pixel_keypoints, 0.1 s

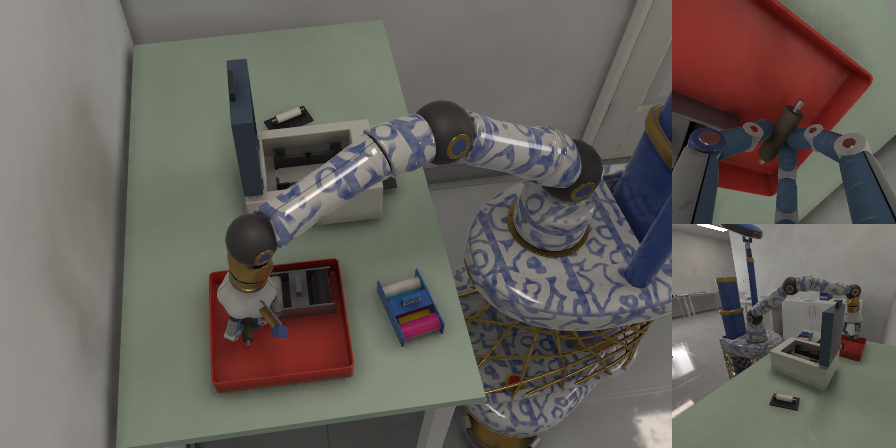R -156 169 1185, -15 58 80, -98 2 -20, 11, tips 0 -20 146, 7 8 142, -7 8 142. Base. Camera 1137, -2 -58 -82

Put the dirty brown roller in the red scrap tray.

R411594503414647502401648504t500510496i499495499m502495499 B500500500
